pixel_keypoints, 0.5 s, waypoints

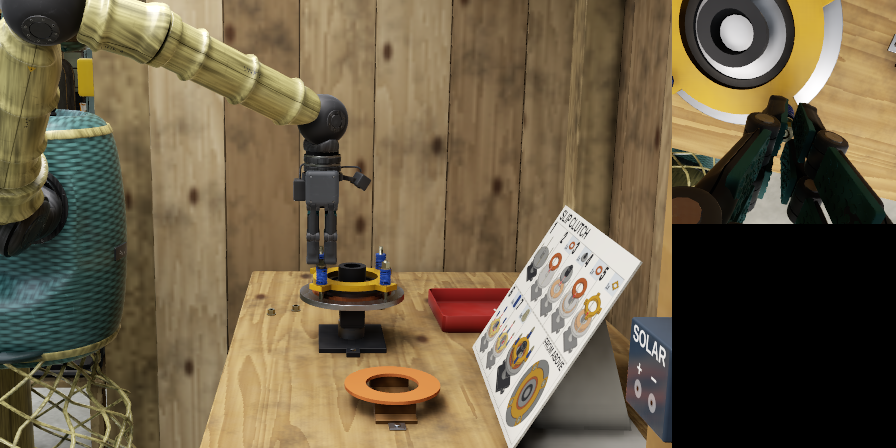R -25 51 1504, -1 98 18, 2 18 -98, 8. Base. Camera 512, 1 -98 -19

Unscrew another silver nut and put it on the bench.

R486437500480538494491540507 B500500500
